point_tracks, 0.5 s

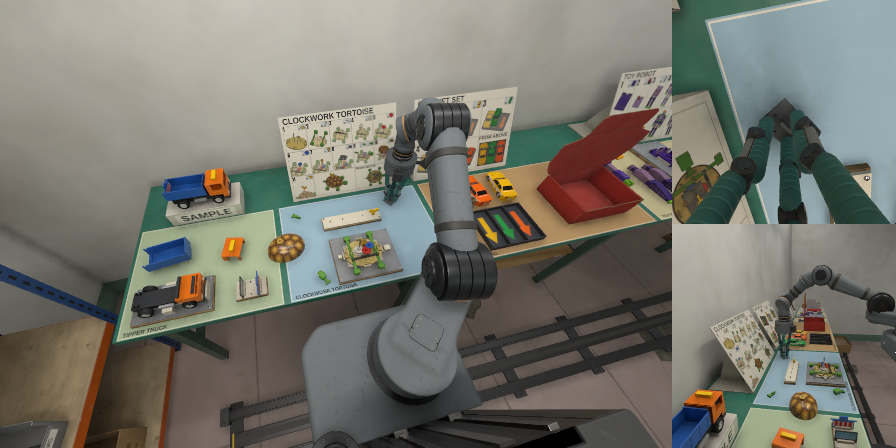R 211 -106 997, -1 58 81, 72 57 -40, 22. Base. Head -13 54. Camera 767, 0 -58 -81
0: (396.3, 172.0, 0.900)
1: (385.8, 192.4, 1.006)
2: (394.6, 198.2, 0.989)
base: (0.000, 0.000, 0.000)
head: (-0.235, 0.950)

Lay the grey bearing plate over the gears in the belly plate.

0: (396.0, 171.9, 0.900)
1: (388.0, 193.8, 1.001)
2: (392.2, 196.5, 0.993)
